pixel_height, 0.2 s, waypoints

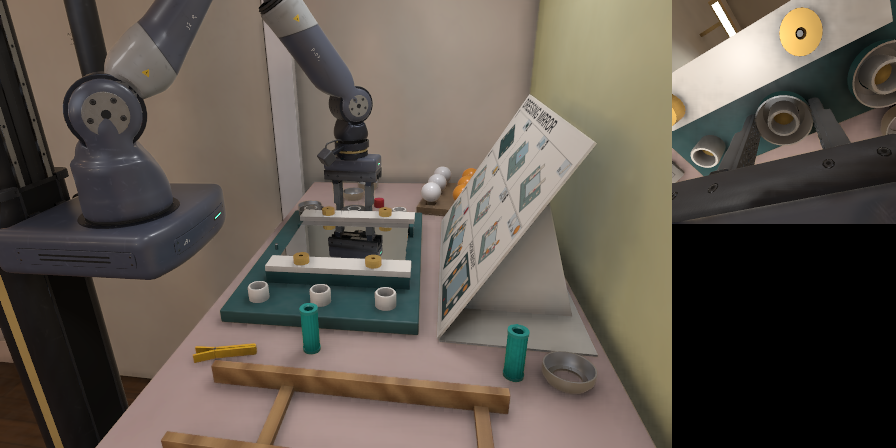R 23 339 911, 0 100 0, -93 0 36, 53. Base. Camera 375, -2 37 93, 100 5 0

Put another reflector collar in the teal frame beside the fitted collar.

R353210036500500500514 B500500500
